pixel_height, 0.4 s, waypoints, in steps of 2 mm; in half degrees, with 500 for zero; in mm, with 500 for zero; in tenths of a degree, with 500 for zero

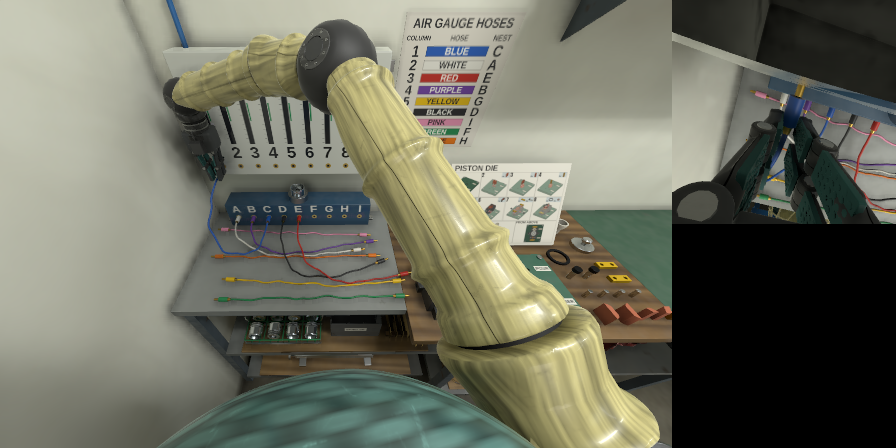R -387 429 681, 0 100 7, 100 0 1, 14. Base. Camera 1564, 0 70 72, 100 0 0

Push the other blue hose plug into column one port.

R217168568504500500487 B500500500
